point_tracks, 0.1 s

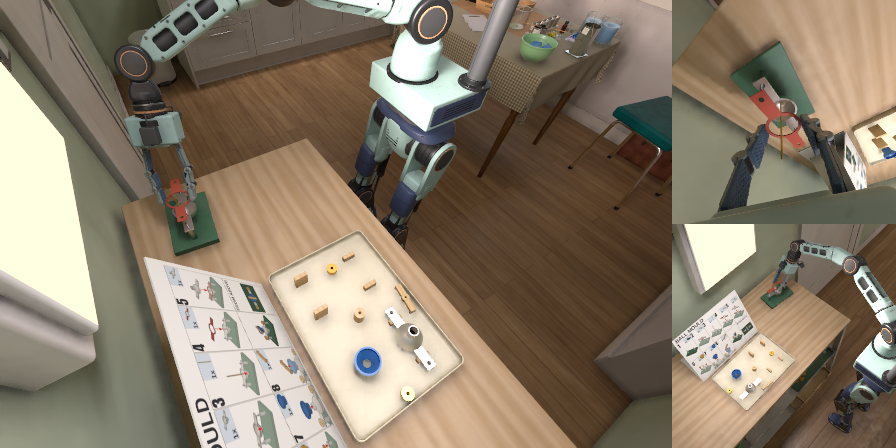R -388 -75 759, 5 88 47, 98 -12 13, 57. Base. Camera 695, 3 -59 -80
0: (159.9, 142.7, 0.702)
1: (158.5, 193.9, 0.754)
2: (191.9, 190.4, 0.764)
base: (0.000, 0.000, 0.000)

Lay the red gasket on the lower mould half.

0: (161.3, 145.1, 0.708)
1: (160.5, 195.7, 0.760)
2: (192.1, 192.5, 0.769)
